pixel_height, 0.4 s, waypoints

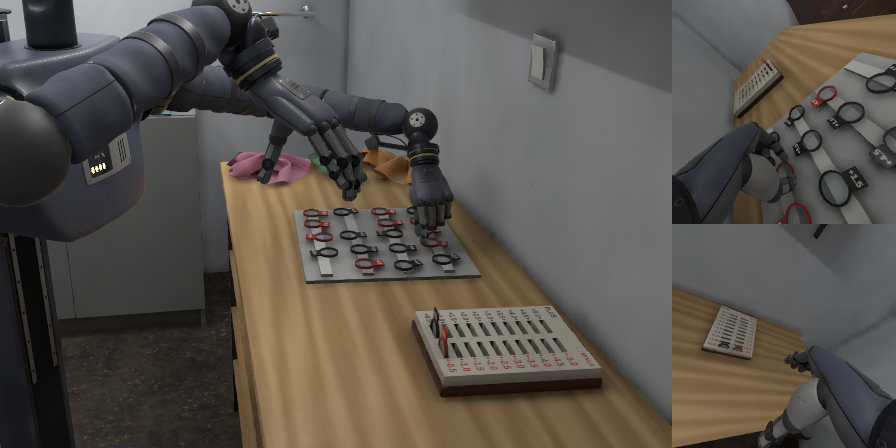R -27 312 867, 0 100 0, 96 0 -29, 96, tips 15 -12 123, 21 106 124, 4 106 125, -13 107 122, -28 104 102. L 187 590 1341, 4 100 -2, -12 2 99, 10, tips 15 -29 124, 15 -64 125, 6 -43 74, -10 -40 66, -21 -39 59. Base. Camera 627, 1 39 92, 100 -3 0

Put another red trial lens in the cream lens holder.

R308180314 L422238025500500500499t500500500i500500500m500500500r500500501l500500501 B500500500
